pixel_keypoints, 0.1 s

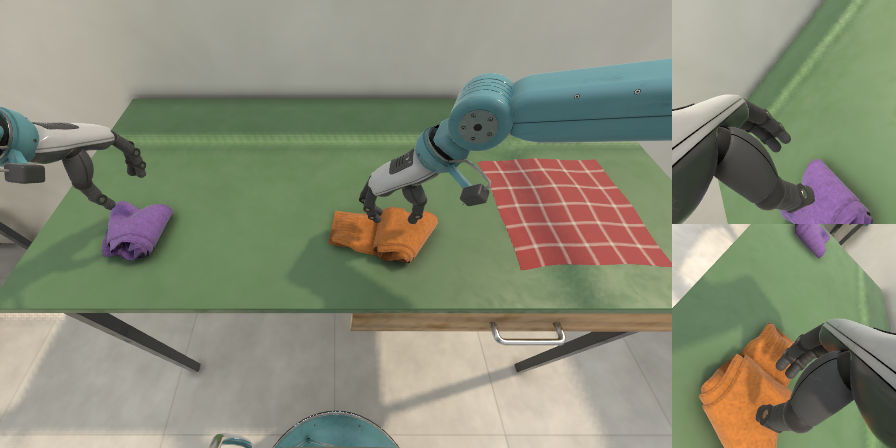R 103 -14 523, 18 59 79, -95 -10 29, 45, tips 15 16 124, 21 77 125, 4 77 125. L -344 -63 480, 1 58 81, -25 79 -56, 55, tips 15 -12 125, 21 -82 125, 4 -82 125. Base. Head 0 54. Camera 1286, 0 -58 -81

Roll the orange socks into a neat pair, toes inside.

R591423476587502500554486481t500500500m500501500 L232345499271466499301417500t500500500i500499500m500500500 B500500500
